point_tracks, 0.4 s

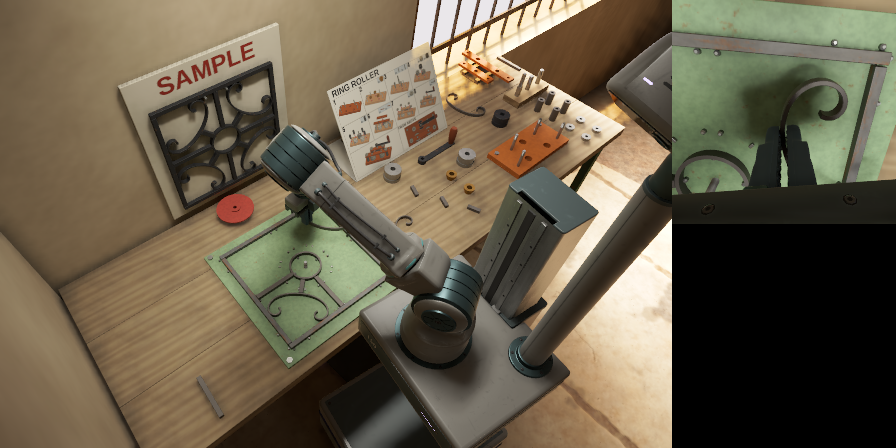R -82 -15 1365, 0 62 79, 66 -59 47, 5. Base. Camera 1134, 0 -61 -79
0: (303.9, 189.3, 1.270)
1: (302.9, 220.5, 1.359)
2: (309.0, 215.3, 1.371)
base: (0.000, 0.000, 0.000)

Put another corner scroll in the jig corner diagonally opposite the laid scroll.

0: (289.7, 201.3, 1.271)
1: (290.8, 231.4, 1.360)
2: (294.7, 226.6, 1.370)
